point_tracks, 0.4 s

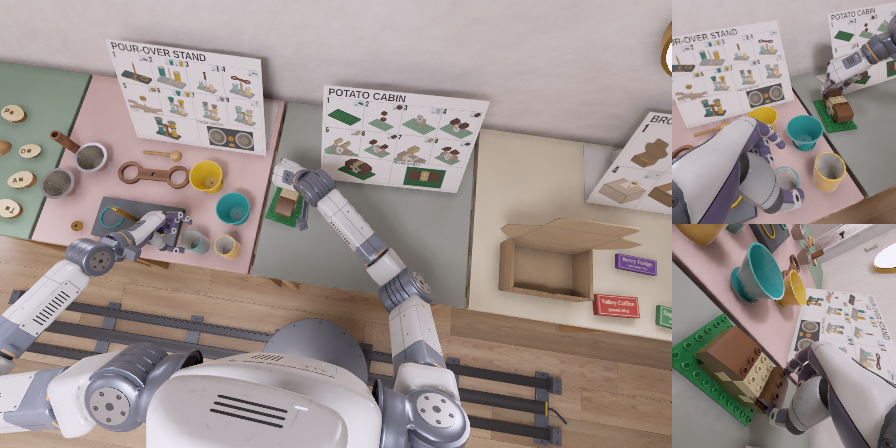R -125 -131 1104, 12 -17 98, -96 -27 7, 27, tips 14 17 124, 15 74 125, 6 45 63, -10 42 56, -22 42 51. L -392 29 980, 49 30 82, -15 95 -26, 40, tips 15 -9 124, 15 -84 126, 6 -44 74, -10 -40 66, -21 -40 59. Base. Camera 1904, 0 -27 -96
0: (281.1, 180.1, 0.986)
1: (299.7, 179.9, 1.102)
2: (284.1, 175.7, 1.106)
3: (0.014, 0.017, 0.124)
4: (0.015, 0.074, 0.125)
5: (0.006, 0.045, 0.063)
6: (-0.010, 0.042, 0.056)
7: (-0.022, 0.042, 0.051)
10: (140.3, 219.7, 0.882)
11: (179.7, 245.4, 0.972)
12: (185.7, 223.1, 0.987)
13: (0.015, -0.009, 0.124)
14: (0.015, -0.084, 0.126)
15: (0.006, -0.044, 0.074)
16: (-0.010, -0.040, 0.066)
17: (-0.021, -0.040, 0.059)
base: (0.000, 0.000, 0.000)

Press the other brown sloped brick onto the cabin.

0: (281.2, 181.3, 0.989)
1: (297.6, 180.7, 1.105)
2: (287.2, 177.5, 1.108)
3: (0.016, 0.033, 0.122)
4: (0.017, 0.058, 0.122)
7: (-0.021, 0.041, 0.052)
10: (140.5, 219.7, 0.882)
11: (179.9, 245.3, 0.972)
12: (185.8, 223.1, 0.988)
13: (0.016, -0.009, 0.124)
14: (0.016, -0.084, 0.126)
16: (-0.010, -0.041, 0.065)
17: (-0.021, -0.040, 0.060)
